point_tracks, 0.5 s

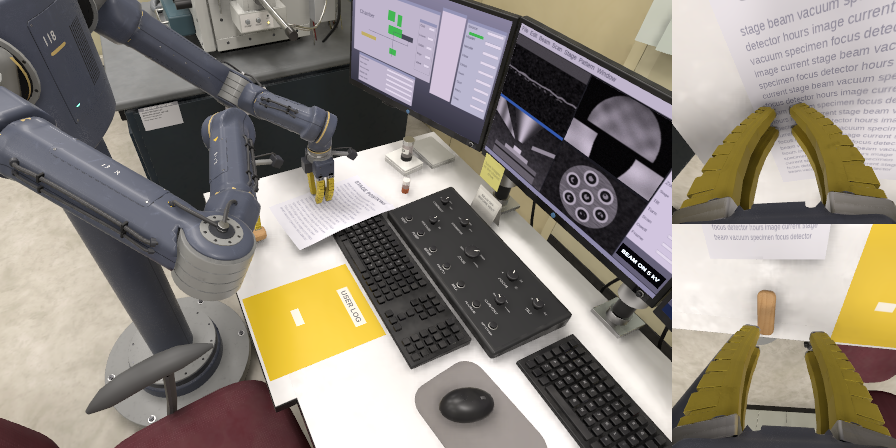R -215 -17 1051, 0 69 72, 40 66 -63, 62. L -45 -83 1291, 0 70 72, 38 66 -64, 16. Camera 1616, 0 -70 -72
0: (237.2, 177.3, 0.964)
1: (240.6, 205.1, 1.077)
2: (250.0, 227.3, 1.025)
10: (318.7, 162.3, 1.205)
11: (322.0, 198.7, 1.280)
12: (317.6, 191.0, 1.303)

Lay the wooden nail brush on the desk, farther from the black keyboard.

0: (237.2, 177.2, 0.964)
1: (240.6, 205.2, 1.076)
2: (249.9, 227.2, 1.025)
10: (315.4, 159.1, 1.215)
11: (318.7, 195.1, 1.291)
12: (314.6, 188.0, 1.312)
